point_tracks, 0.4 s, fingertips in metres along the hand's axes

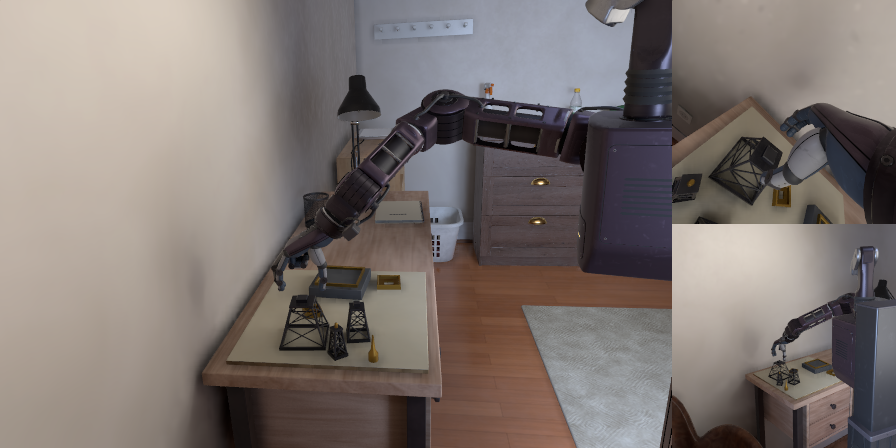R -63 111 944, -2 94 33, -100 -3 4, 60, tips 13 3 105, 19 76 105, 5 76 105, -8 34 55, -18 33 50. Base. Camera 529, -5 -95 -32
0: (300.3, 221.9, 0.904)
1: (322.5, 284.4, 0.942)
2: (279.0, 282.7, 0.945)
3 thumb: (0.013, 0.003, 0.105)
4 index: (0.019, 0.076, 0.105)
5 middle: (0.005, 0.076, 0.105)
6 ring: (-0.008, 0.034, 0.055)
7 little: (-0.018, 0.033, 0.050)
base: (0.000, 0.000, 0.000)

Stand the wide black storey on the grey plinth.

0: (300.6, 240.8, 0.916)
1: (321.2, 301.7, 0.954)
2: (280.5, 300.0, 0.957)
3 thumb: (0.013, 0.004, 0.105)
4 index: (0.019, 0.074, 0.105)
5 middle: (0.005, 0.074, 0.105)
6 ring: (-0.009, 0.034, 0.055)
